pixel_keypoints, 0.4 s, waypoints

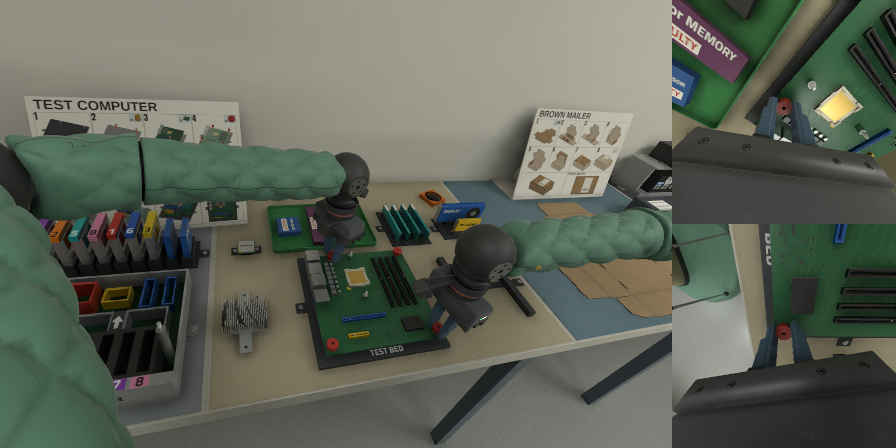R 203 201 643, -14 76 64, -45 -62 64, 19. L -9 67 753, -14 76 63, 65 55 -52, 20. Base. Camera 1380, 14 -76 -64

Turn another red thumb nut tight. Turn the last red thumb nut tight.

R625592500614663501590637500 L503481500506548503485533498 B500500500
